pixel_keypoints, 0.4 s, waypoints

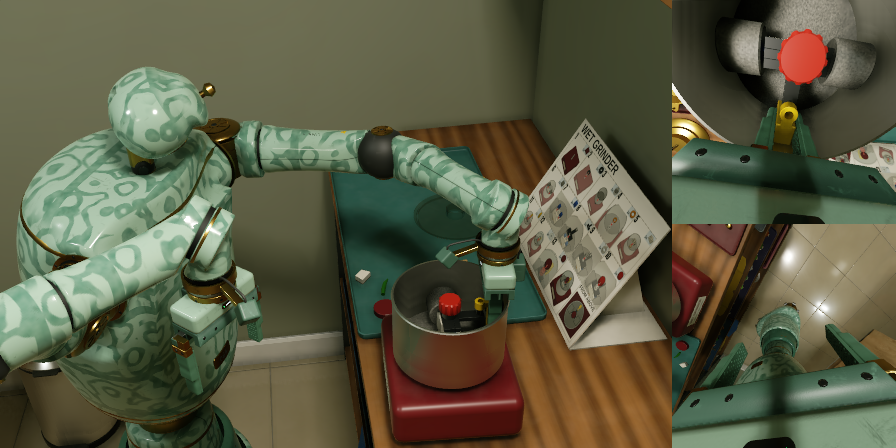R -151 182 1097, 7 82 56, -60 49 -64, 110. L 264 148 1352, 6 82 57, 4 -57 82, 21. Base. Camera 1091, -6 -82 -57

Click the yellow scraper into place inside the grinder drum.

R376596500 L659550503653625500655644505 B500500500
